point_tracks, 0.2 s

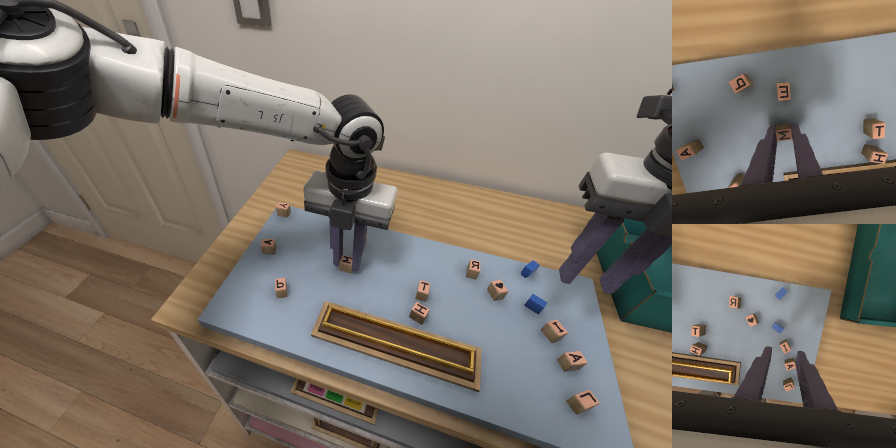R 334 69 437, 0 71 71, 95 22 -23, 38. L 20 63 590, 0 71 71, 95 23 -22, 23. Base. Camera 511, 0 -71 -71
0: (649.1, 208.0, 0.352)
1: (563.9, 269.6, 0.443)
2: (613.3, 281.0, 0.430)
10: (348.4, 208.8, 0.504)
11: (358.0, 261.4, 0.585)
12: (334.9, 255.4, 0.594)
base: (0.000, 0.000, 0.000)

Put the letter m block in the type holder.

0: (642.0, 208.8, 0.357)
1: (559.0, 268.6, 0.449)
2: (608.2, 282.0, 0.434)
10: (348.7, 200.0, 0.492)
11: (355.8, 254.3, 0.573)
12: (337.4, 249.5, 0.580)
